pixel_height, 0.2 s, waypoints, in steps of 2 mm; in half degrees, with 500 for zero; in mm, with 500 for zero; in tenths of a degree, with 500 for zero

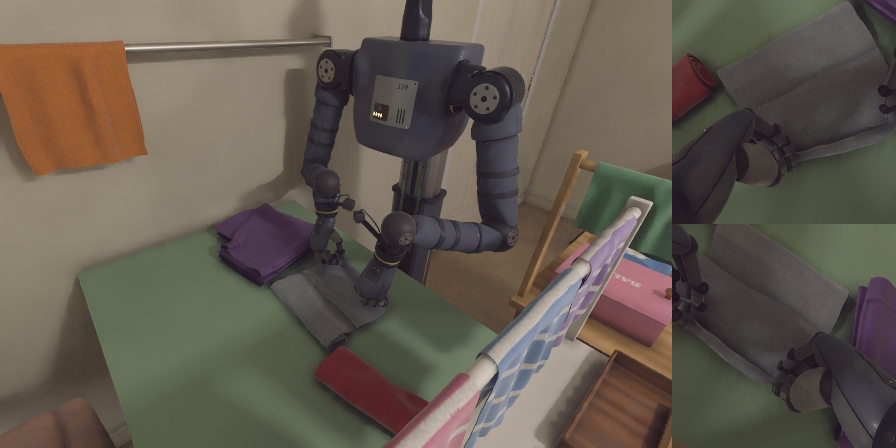R 26 602 791, 52 84 16, -66 51 -55, 0, tips 17 40 123, 22 55 125, 3 55 125, -12 50 121, -28 52 109. L 111 603 661, 25 84 48, 66 -51 55, 0, tips 16 -42 123, 23 -57 125, 5 -56 125, -13 -50 122, -28 -52 109. Base. Camera 1441, 1 53 85, 100 -3 0

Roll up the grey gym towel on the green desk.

R339258418500500500500t501523490i498486495m501494497r500500500l500501500 L372290418500500500500t502478490i497514495m500508497r500499500l500499500 B499500500
